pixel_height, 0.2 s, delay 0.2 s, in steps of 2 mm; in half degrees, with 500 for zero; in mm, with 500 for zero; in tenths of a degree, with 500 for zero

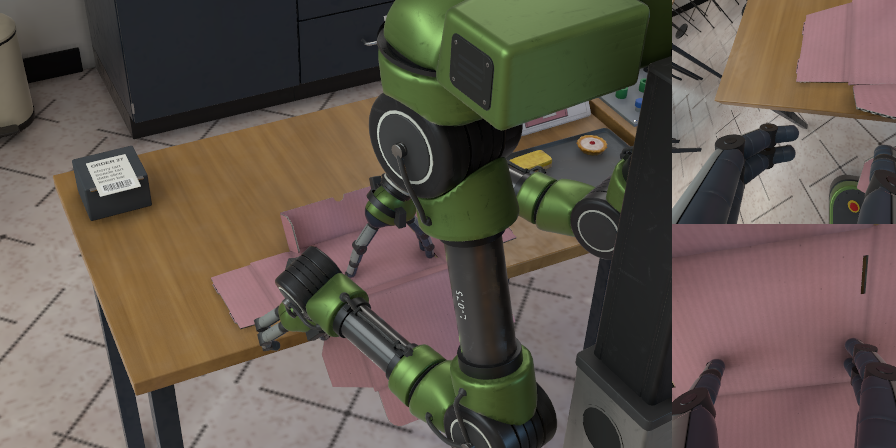R 77 1193 1425, 0 100 1, 92 -1 40, 126, tips 0 -75 146, 12 73 147, -12 74 147. L -120 1154 1184, -57 77 28, 78 41 47, 77, tips 0 100 130, 12 6 136, -12 5 136. Base. Camera 2009, -1 62 79, 100 1 0

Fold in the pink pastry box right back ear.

R390264401499500500490t500504502i500494502m500495502 L255312434500500500501t500500500i500500500m500500500 B500500500
